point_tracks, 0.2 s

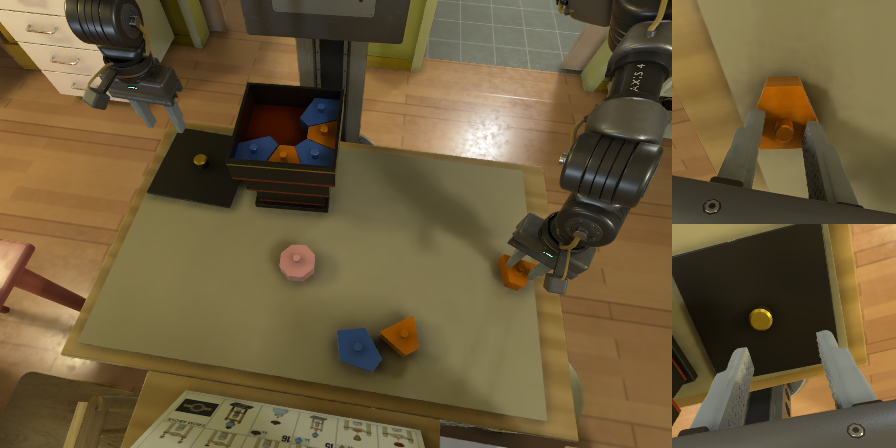R -327 -194 708, -1 46 89, -98 -18 8, 50. L 347 79 687, -1 46 89, -81 -52 26, 30. Base. Camera 696, 1 -46 -89
0: (134.5, 69.4, 0.602)
1: (181.2, 124.5, 0.705)
2: (146.7, 118.7, 0.711)
10: (557.3, 238.3, 0.580)
11: (509.5, 258.4, 0.693)
12: (535.1, 273.5, 0.680)
base: (0.000, 0.000, 0.000)

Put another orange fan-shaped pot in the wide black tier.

0: (134.3, 69.5, 0.602)
1: (181.1, 124.4, 0.706)
2: (146.5, 118.7, 0.711)
10: (557.3, 238.1, 0.580)
11: (509.4, 258.4, 0.693)
12: (535.1, 273.4, 0.680)
